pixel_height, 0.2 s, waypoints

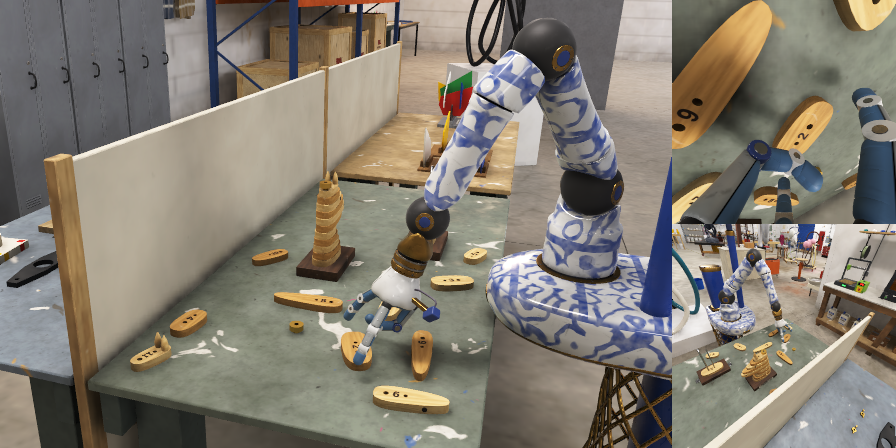R 88 600 1005, -31 95 -3, -95 -31 -9, 119, tips 0 27 99, 76 44 144, -76 44 144. Base. Camera 627, 1 35 94, 100 -3 0

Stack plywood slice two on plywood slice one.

R375350007500501499499t500499499i501499500m500500500 B500500500
